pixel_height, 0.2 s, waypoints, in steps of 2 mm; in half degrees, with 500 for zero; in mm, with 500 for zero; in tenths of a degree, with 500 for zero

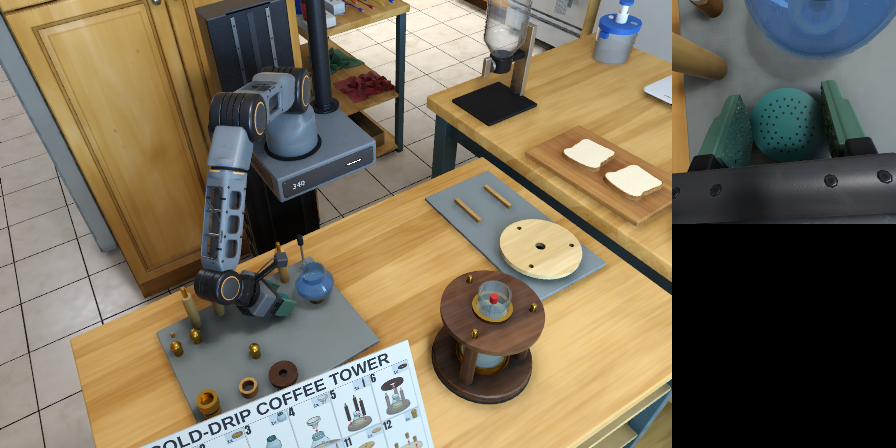R -190 939 751, 51 76 40, 62 0 -79, 57. Base. Camera 1837, -5 69 72, 100 7 0

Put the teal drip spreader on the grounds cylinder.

R279279483500500500490 B500500500
